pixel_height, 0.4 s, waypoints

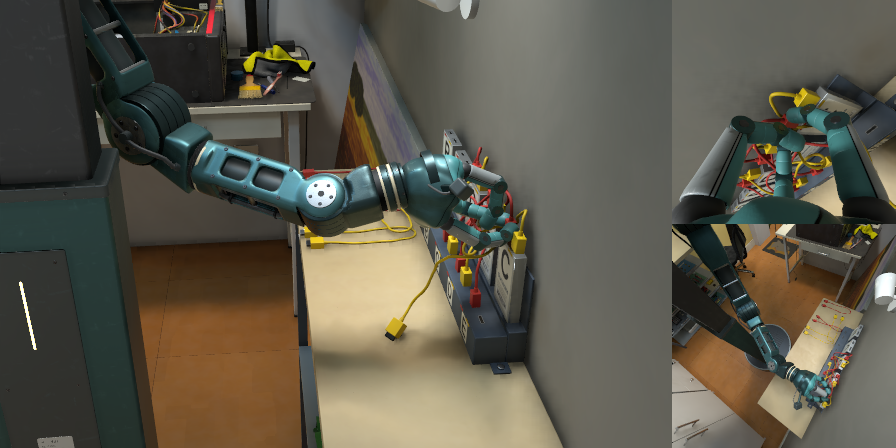R 224 511 946, 90 43 11, -43 90 -1, 12, tips 0 15 119, 11 6 149, -13 8 149. Base. Camera 688, 0 48 88, 100 0 0

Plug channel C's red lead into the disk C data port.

R508228163500500502488t500500500i480489487m521488487 B500500500
